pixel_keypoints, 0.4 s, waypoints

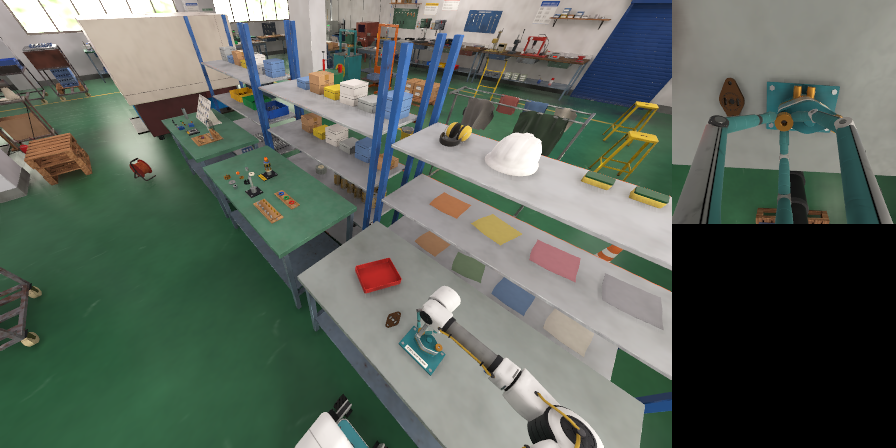R 371 466 972, 0 70 71, 26 69 -68, 22, tips 0 -18 199, 16 10 199, -14 8 199. Base. Camera 1987, 0 -71 -71

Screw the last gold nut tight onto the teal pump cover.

R592642501585655492582662508t500513496i483487493m516491494
